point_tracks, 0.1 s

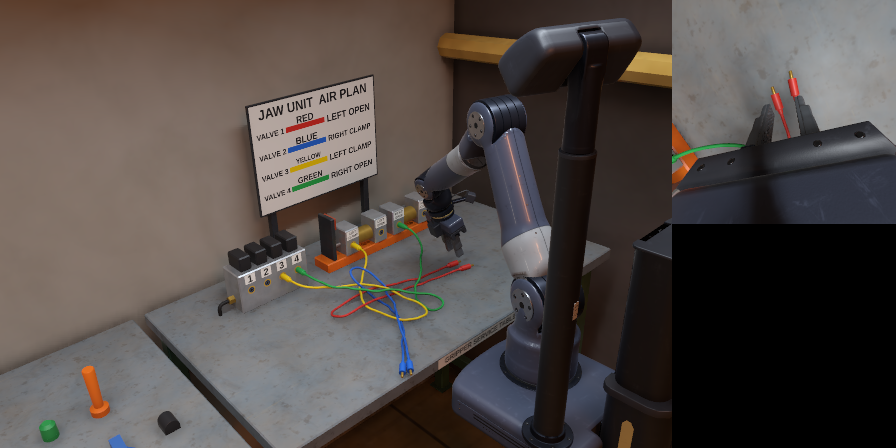R 322 68 1661, 36 77 53, 46 35 -82, 32. Base. Camera 868, -7 -90 -43
0: (441.6, 213.8, 1.598)
1: (447.5, 244.4, 1.683)
2: (459.2, 251.8, 1.640)
base: (0.000, 0.000, 0.000)

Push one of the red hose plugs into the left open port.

0: (441.4, 214.8, 1.601)
1: (447.1, 245.3, 1.686)
2: (458.8, 252.7, 1.644)
